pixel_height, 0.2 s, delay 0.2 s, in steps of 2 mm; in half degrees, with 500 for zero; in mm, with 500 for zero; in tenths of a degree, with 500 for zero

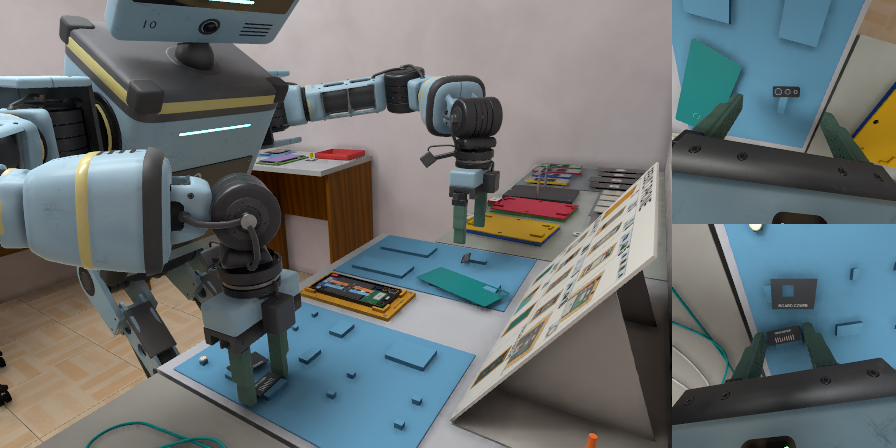R -102 328 435, 0 100 0, 52 0 85, 47. L 244 276 792, 0 100 0, 58 0 82, 100. Base. Camera 1098, -2 31 95, 100 5 0

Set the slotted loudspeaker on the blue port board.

R263377385500500500488 L469228411500500500500
